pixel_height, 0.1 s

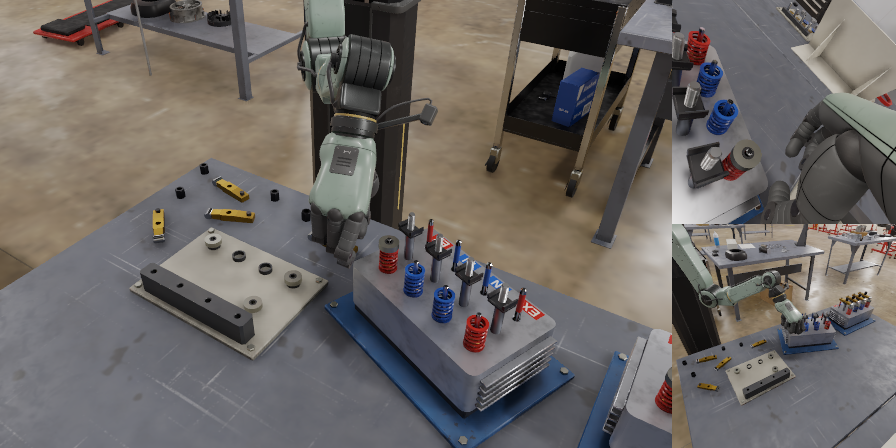R 21 563 674, 1 100 3, -30 3 -95, 20, tips 22 30 129, 22 84 131, 8 53 89, -14 49 80. Base. Camera 703, 0 61 79, 100 1 0

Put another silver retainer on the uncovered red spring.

R335252130500530501501t500500500i500500500m500500500r500500500
